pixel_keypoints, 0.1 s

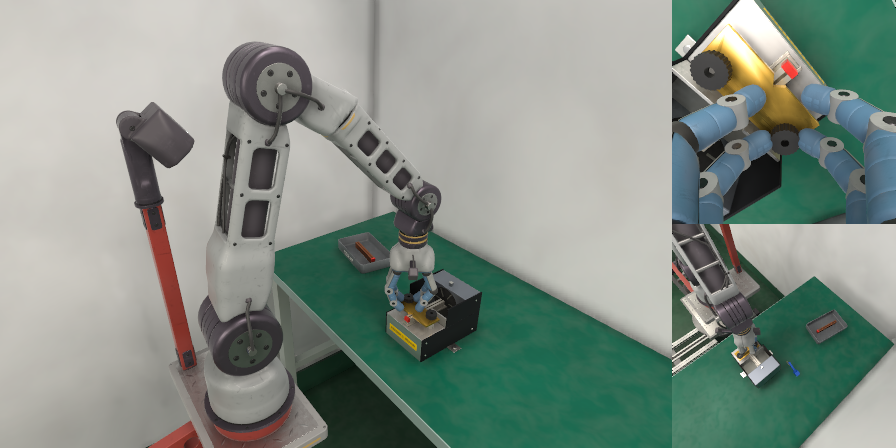R 164 170 997, 3 89 46, -99 -2 10, 23, tips 19 -20 147, 18 20 147, -18 17 148, -18 -17 147. Base. Camera 715, -3 -89 -46

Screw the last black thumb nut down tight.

R570543503576615496561608509t500500500i500500500m500482493r500514494 B500500500
